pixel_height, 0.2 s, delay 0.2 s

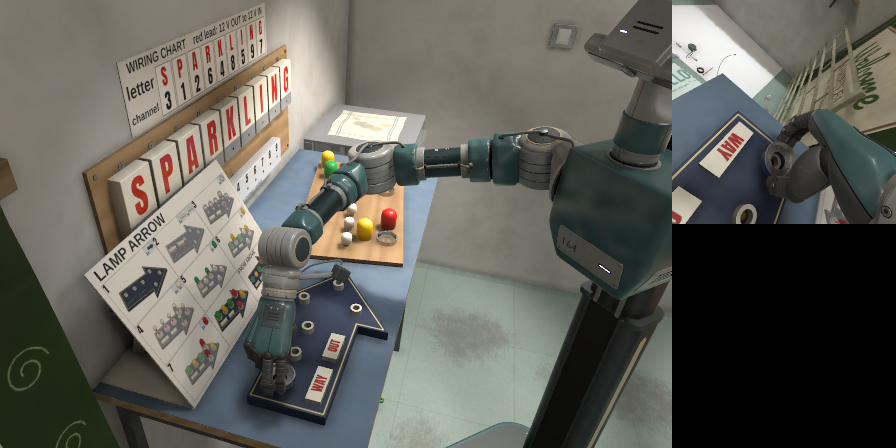R -76 700 582, -1 100 -2, -17 -2 -99, 47, tips 15 16 124, 24 77 125, 6 78 125, -10 42 56, -22 42 51. Base. Camera 758, 2 55 83, 100 -3 0

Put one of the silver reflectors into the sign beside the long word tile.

R281375051500500500485t501521496i498490499m500490497r500500500l500500500 B500500500
